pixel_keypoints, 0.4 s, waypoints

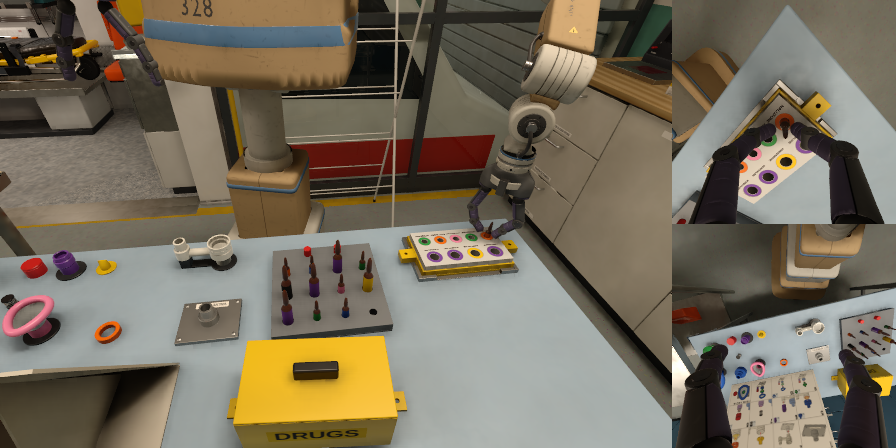R -348 -233 534, -1 77 63, 99 10 -11, 126, tips 0 -74 146, 0 74 147. L 316 10 711, -1 78 63, 79 39 -47, 16, tips 0 16 146, 0 -17 147. Base. Camera 505, 1 -78 -63

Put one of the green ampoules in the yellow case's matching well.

R240140500 L596437418594523424574510430t500504500i500497500
